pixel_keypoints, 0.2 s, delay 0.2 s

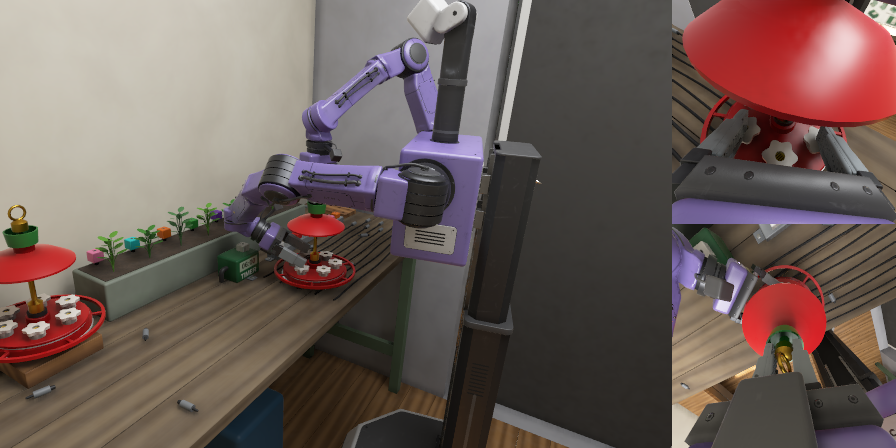R -52 -74 1185, -5 94 34, 74 -19 64, 24. L -94 87 1243, 86 50 13, -5 33 -94, 94. Base. Camera 1381, 5 -94 -33

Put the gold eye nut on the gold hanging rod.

R482394501474457516486459486 L430515501464558501469535501 B500500500
